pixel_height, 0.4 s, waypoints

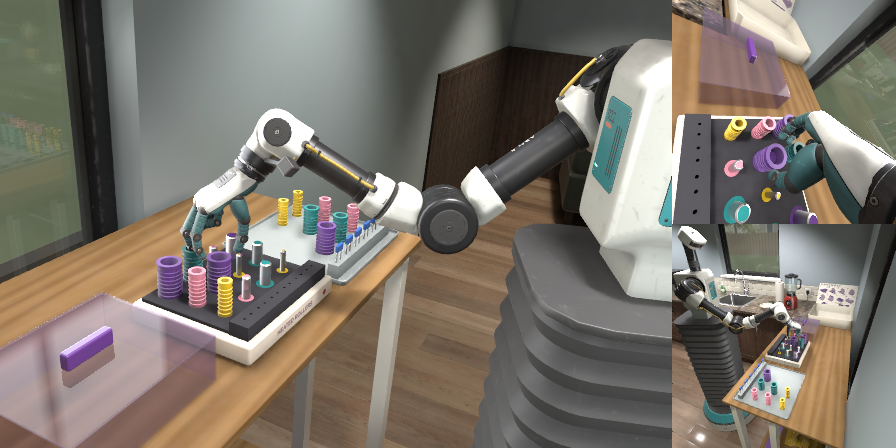R -165 474 948, 0 100 0, -91 0 -42, 49, tips 15 15 124, 24 79 125, 6 79 125, -10 41 64, -22 40 58. Base. Camera 601, 3 40 92, 100 -7 0

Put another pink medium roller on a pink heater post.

R237210175500504500495t500503500i500498500m500498500r500499502l501499502 B500500500
